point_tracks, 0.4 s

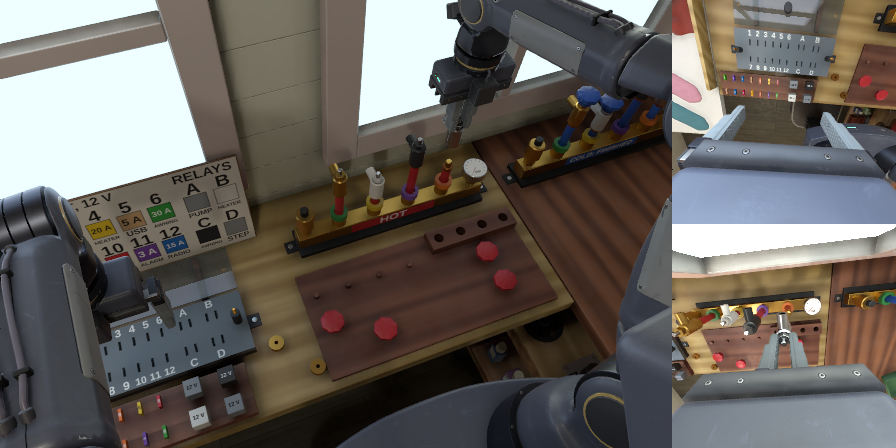R 197 -166 867, -1 53 85, 94 -28 19, 15. L -257 128 632, -1 53 85, 94 -29 19, 110. Base. Camera 884, 1 -53 -85
0: (474.7, 60.9, 0.765)
1: (447.9, 122.5, 0.864)
2: (467.2, 117.2, 0.870)
10: (74.3, 289.0, 0.530)
11: (170.8, 314.6, 0.644)
12: (57.9, 351.6, 0.619)
base: (0.000, 0.000, 0.000)

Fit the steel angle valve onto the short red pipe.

0: (471.6, 81.3, 0.811)
1: (448.8, 136.9, 0.910)
2: (462.7, 132.9, 0.915)
10: (74.4, 288.9, 0.530)
11: (170.8, 314.5, 0.644)
12: (58.0, 351.4, 0.619)
